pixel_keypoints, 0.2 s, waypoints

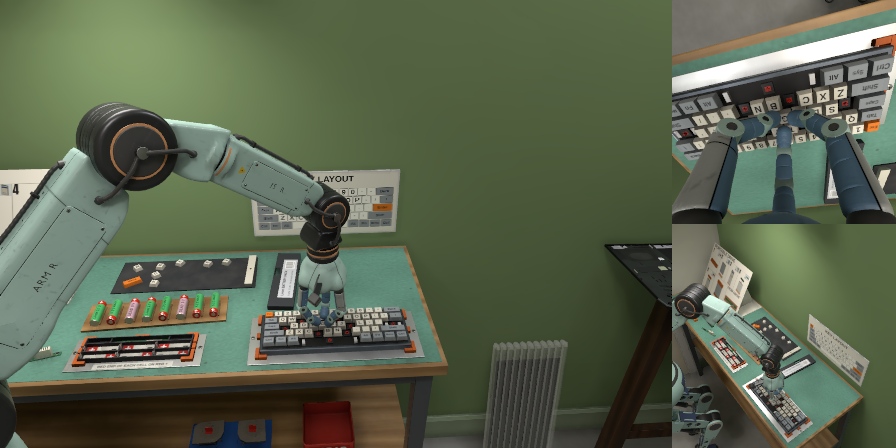R -26 188 996, -1 87 50, -79 -31 53, 9, tips 0 -13 147, 11 6 147, -11 6 147. Base. Camera 716, 1 -86 -50

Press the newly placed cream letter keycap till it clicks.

R485564503489641505482635500t500508500i492495500m507496500 B500500500
